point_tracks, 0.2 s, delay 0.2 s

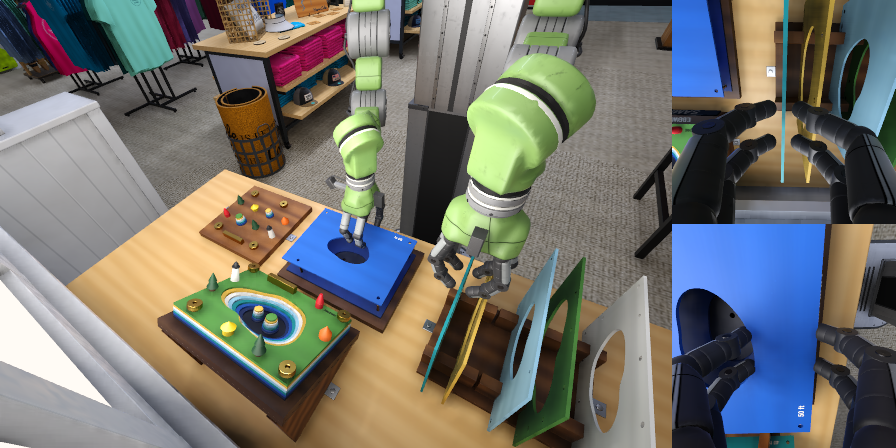R 67 17 739, 10 69 72, 54 -64 54, 55, tips 18 -36 146, 18 35 146, -18 36 146, -18 -36 146. L 192 77 447, 9 69 71, 84 33 -43, 13, tips 18 15 146, 18 -15 146, -18 -15 146, -18 15 147. Base. Camera 622, -10 -70 -71
0: (360.3, 192.5, 0.654)
1: (354.8, 240.1, 0.719)
2: (369.7, 220.0, 0.760)
3: (0.018, -0.036, 0.146)
4: (0.018, 0.035, 0.146)
5: (-0.018, 0.036, 0.146)
6: (-0.018, -0.036, 0.146)
10: (485.3, 217.9, 0.361)
11: (475.9, 279.7, 0.440)
12: (452.8, 270.5, 0.454)
13: (0.018, 0.015, 0.146)
14: (0.018, -0.015, 0.146)
15: (-0.018, -0.015, 0.146)
16: (-0.018, 0.015, 0.147)
base: (0.000, 0.000, 0.000)

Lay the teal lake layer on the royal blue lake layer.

0: (359.6, 192.4, 0.654)
1: (355.5, 238.1, 0.723)
2: (367.7, 221.9, 0.756)
3: (0.018, -0.014, 0.140)
4: (0.017, 0.004, 0.137)
5: (-0.019, 0.003, 0.136)
6: (-0.019, -0.003, 0.136)
10: (483.9, 217.8, 0.362)
11: (474.8, 279.5, 0.440)
12: (451.6, 270.3, 0.455)
14: (0.018, -0.016, 0.147)
15: (-0.018, -0.015, 0.147)
